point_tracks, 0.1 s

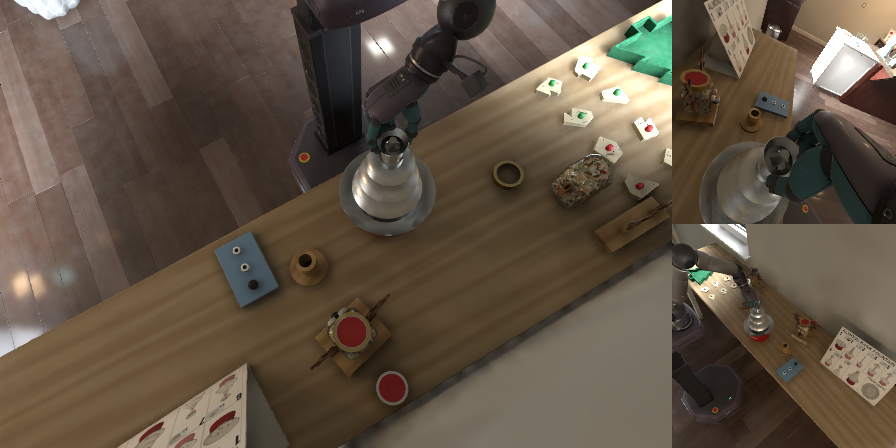R 98 -142 706, 12 50 86, -95 30 -4, 25, tips 16 18 124, 15 72 125, 6 45 63, -10 43 56, -22 42 51. Base. Camera 1776, -7 -33 -94
0: (389.8, 89.6, 0.604)
1: (402.3, 139.3, 0.707)
2: (378.1, 146.8, 0.706)
3: (0.016, 0.018, 0.124)
4: (0.015, 0.072, 0.125)
5: (0.006, 0.045, 0.063)
6: (-0.010, 0.043, 0.056)
7: (-0.022, 0.042, 0.051)
base: (0.000, 0.000, 0.000)

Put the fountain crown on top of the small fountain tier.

0: (389.4, 93.5, 0.613)
1: (397.7, 143.2, 0.716)
2: (382.0, 148.1, 0.715)
3: (0.016, 0.032, 0.122)
4: (0.017, 0.057, 0.122)
6: (-0.011, 0.043, 0.056)
7: (-0.021, 0.041, 0.051)
